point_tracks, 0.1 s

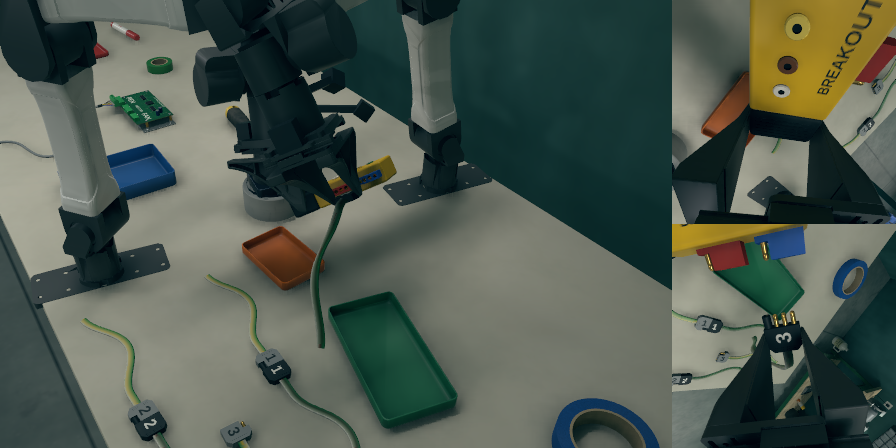R 9 -40 755, 41 86 30, 88 -30 -36, 31. L -37 -36 890, 10 96 24, -33 26 -91, 56. Camera 654, 1 -79 -61
0: (299.3, 96.7, 0.720)
1: (324.1, 196.4, 0.764)
2: (362.2, 182.7, 0.746)
10: (298.7, 111.1, 0.861)
11: (298.6, 203.8, 0.856)
12: (318.4, 191.5, 0.925)

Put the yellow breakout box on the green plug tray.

0: (305.7, 93.7, 0.737)
1: (334.0, 190.1, 0.779)
2: (363.8, 179.1, 0.763)
10: (298.7, 110.6, 0.861)
11: (300.0, 202.5, 0.860)
12: (317.1, 191.8, 0.920)
